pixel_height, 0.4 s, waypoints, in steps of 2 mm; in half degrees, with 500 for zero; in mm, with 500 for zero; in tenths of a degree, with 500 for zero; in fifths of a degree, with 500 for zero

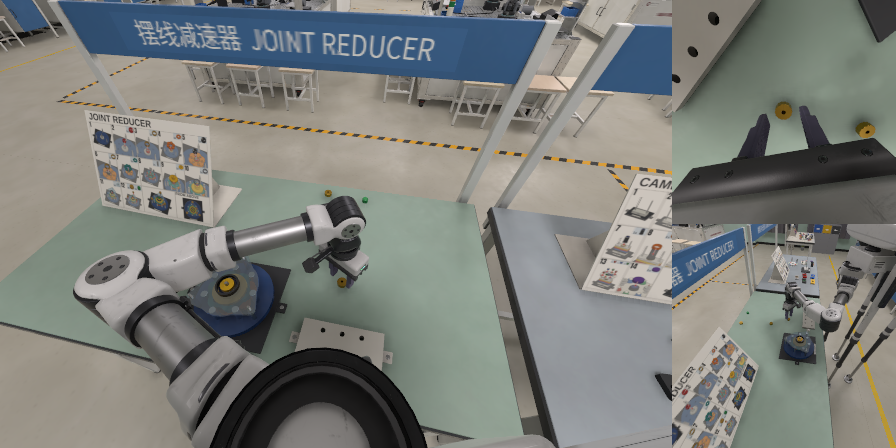R 15 579 331, -1 100 1, -75 -1 66, 43. Base. Head -9 49. Camera 1421, 0 75 66, 100 0 0

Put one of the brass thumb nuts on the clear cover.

R341280409499500500500 B500500500
